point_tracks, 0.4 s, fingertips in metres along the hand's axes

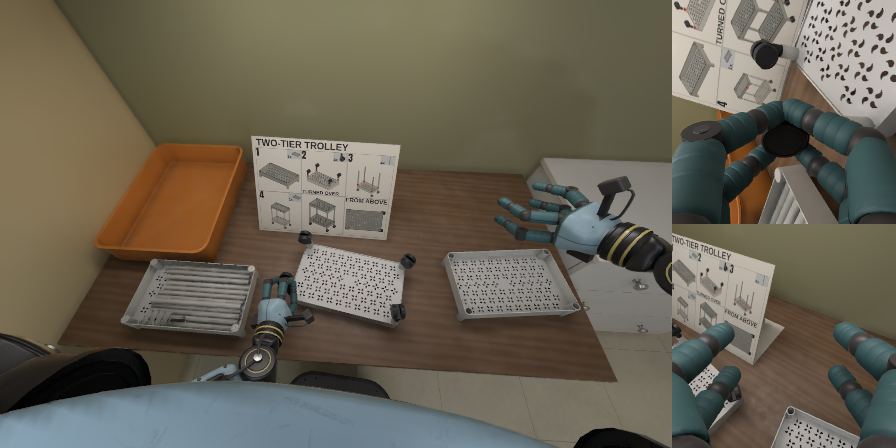R 343 -37 489, -41 -45 80, 89 -37 25, 69, tips 19 -43 131, 19 43 131, -19 43 131, -19 -43 131. L -129 150 668, 6 -53 85, 23 83 50, 0, tips 21 5 126, 19 -4 127, -19 -13 130, -19 16 130. Base. Head 8 56. Camera 749, 0 -56 -83
0: (599.0, 233.8, 0.394)
1: (503.1, 211.5, 0.478)
2: (537.8, 194.4, 0.500)
3 thumb: (0.019, -0.043, 0.131)
4 index: (0.019, 0.043, 0.131)
5 middle: (-0.019, 0.043, 0.131)
6 ring: (-0.019, -0.043, 0.131)
10: (271.7, 322.8, 0.566)
11: (285.2, 285.3, 0.673)
12: (282.7, 279.6, 0.663)
13 thumb: (0.021, 0.005, 0.126)
14 index: (0.019, -0.004, 0.127)
15 middle: (-0.019, -0.013, 0.130)
16 ring: (-0.019, 0.016, 0.130)
base: (0.000, 0.000, 0.000)
head: (0.140, 0.977)

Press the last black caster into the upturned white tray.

0: (599.1, 233.9, 0.394)
1: (503.1, 211.6, 0.478)
2: (537.9, 194.4, 0.500)
10: (272.5, 321.1, 0.574)
11: (285.8, 284.0, 0.680)
12: (283.2, 278.4, 0.670)
13 thumb: (0.019, -0.013, 0.115)
14 index: (0.019, 0.026, 0.102)
15 middle: (-0.019, 0.026, 0.100)
16 ring: (-0.019, -0.026, 0.100)
